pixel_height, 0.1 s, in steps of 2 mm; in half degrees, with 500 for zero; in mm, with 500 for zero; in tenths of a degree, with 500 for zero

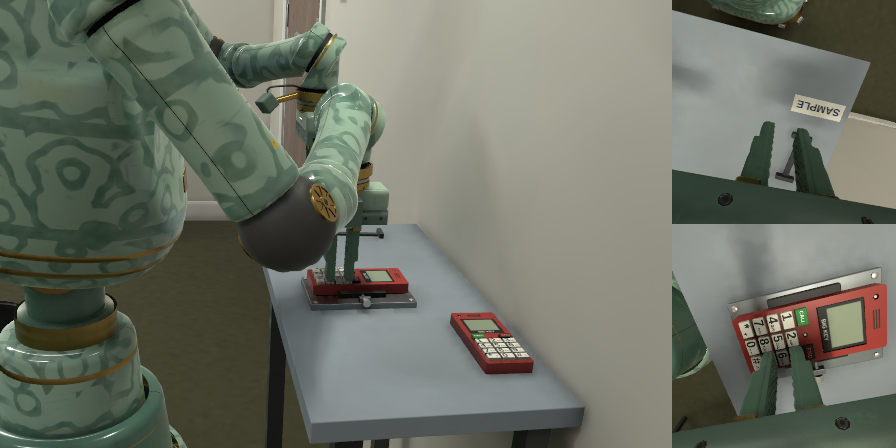R 28 374 939, 0 100 0, 98 0 19, 15. L -18 315 1164, 1 100 -1, -20 1 98, 20. Base. Camera 1196, 2 31 95, 100 -6 0

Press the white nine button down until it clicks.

R339260418500500500501 L313183440500500500540 B500500500
